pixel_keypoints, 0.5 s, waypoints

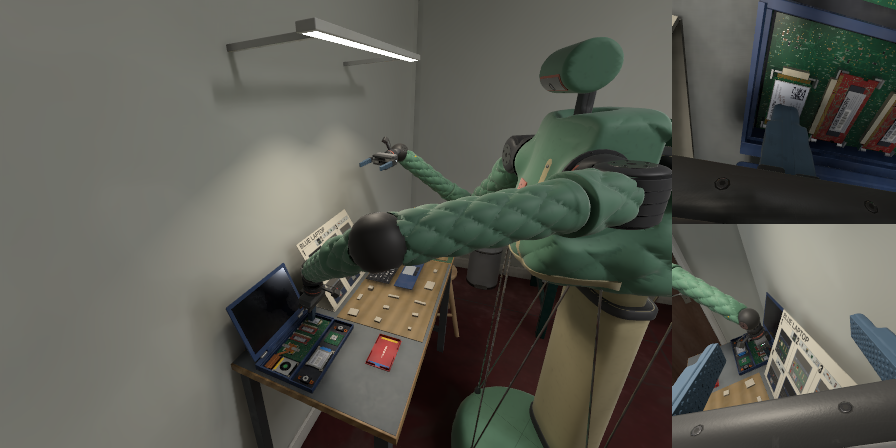R 161 -261 1379, -72 43 -55, -68 -26 68, 110. L -90 344 1130, -7 89 44, -45 37 -81, 0. Base. Camera 771, -6 -92 -38

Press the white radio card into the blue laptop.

R550401501545416501523411501 L476588493470635479479620508 B500500500
